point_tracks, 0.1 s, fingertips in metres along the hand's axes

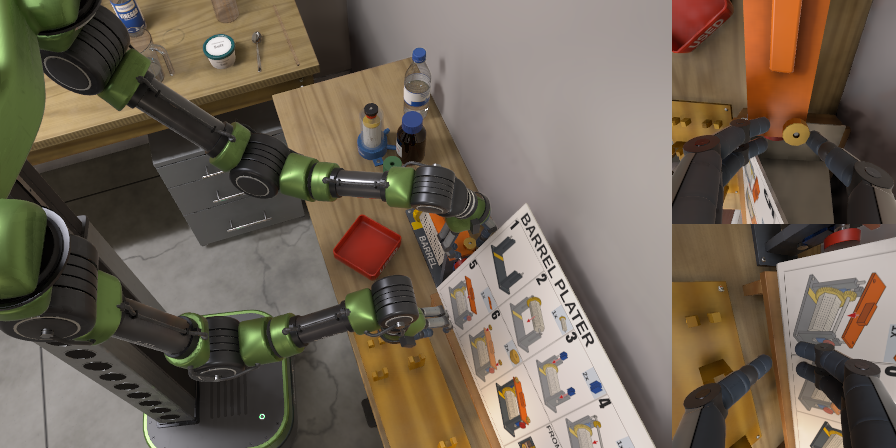R 203 213 1279, 67 19 72, 69 -52 -51, 23, tips 0 -21 145, 12 20 146, -12 19 147. L 274 45 1314, 14 58 81, 95 -30 5, 36, tips 0 31 147, 12 -22 146, -12 -23 147. Base. Camera 1356, -7 -48 -87
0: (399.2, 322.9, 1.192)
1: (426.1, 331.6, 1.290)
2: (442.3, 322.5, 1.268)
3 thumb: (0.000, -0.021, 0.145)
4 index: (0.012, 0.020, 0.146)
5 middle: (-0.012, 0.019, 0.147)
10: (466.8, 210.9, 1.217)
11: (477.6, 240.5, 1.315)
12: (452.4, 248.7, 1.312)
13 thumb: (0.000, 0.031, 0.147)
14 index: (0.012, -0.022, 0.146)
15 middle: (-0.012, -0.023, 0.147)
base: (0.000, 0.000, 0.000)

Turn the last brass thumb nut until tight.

0: (398.9, 323.7, 1.192)
1: (425.8, 332.4, 1.289)
2: (442.1, 323.2, 1.267)
3 thumb: (0.000, -0.021, 0.146)
4 index: (0.012, 0.020, 0.147)
10: (479.9, 209.1, 1.218)
11: (487.8, 239.4, 1.316)
12: (465.9, 246.4, 1.313)
13 thumb: (0.000, 0.022, 0.145)
14 index: (0.012, -0.023, 0.146)
